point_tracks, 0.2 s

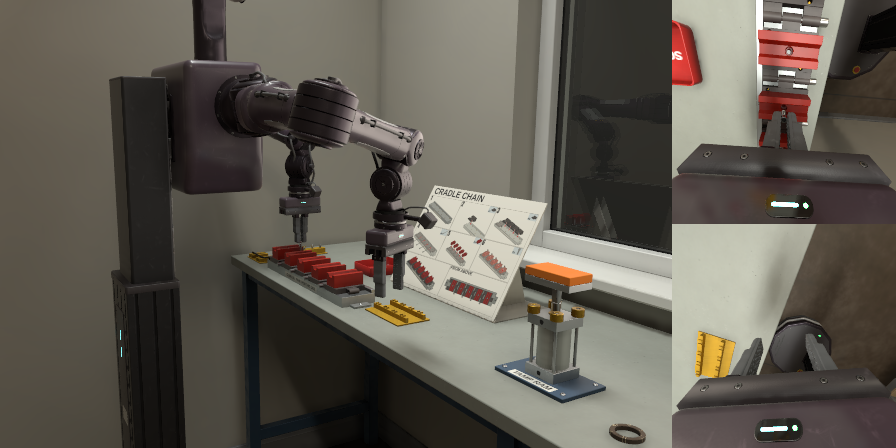R 106 125 1257, 0 99 17, -58 14 -80, 59. L -103 41 1825, 0 99 17, -88 8 -47, 8. Base. Camera 471, 0 -98 -17
0: (389.4, 226.7, 1.237)
1: (398.3, 281.8, 1.289)
2: (377.9, 290.6, 1.225)
10: (298.9, 195.9, 1.805)
11: (295.0, 237.6, 1.818)
12: (303.9, 236.7, 1.832)
base: (0.000, 0.000, 0.000)

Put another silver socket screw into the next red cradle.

10: (299.0, 196.4, 1.804)
11: (296.3, 238.0, 1.820)
12: (302.6, 237.4, 1.830)
